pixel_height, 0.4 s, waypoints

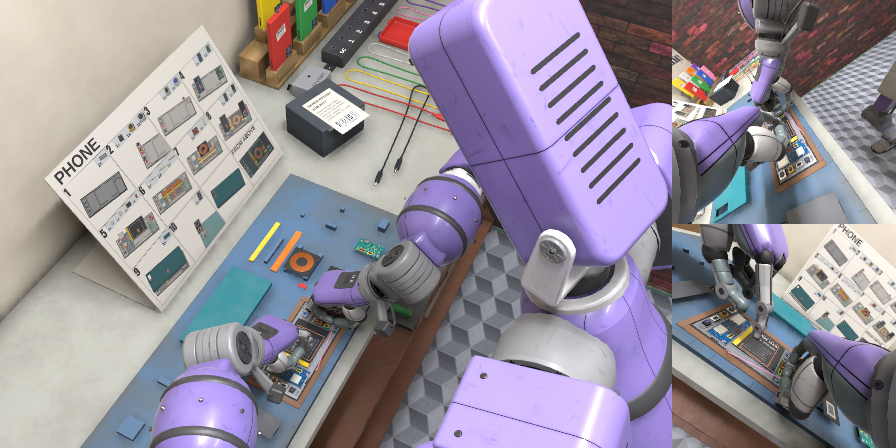R -4 1044 630, -3 100 1, -91 -3 40, 0, tips 18 40 105, 20 53 106, 6 45 63, -10 43 56. L -87 1002 522, -1 100 -3, -47 -3 -88, 0, tips 33 -78 94, 29 -109 121, 5 -40 64, -10 -38 59. Base. Camera 1057, 0 78 63, 100 0 0

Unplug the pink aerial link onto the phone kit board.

R334319023500501500500t501506497i500496498m500500500r500500500 L274371056500499500500t500499500i500500500m500500500r500500500 B500500500
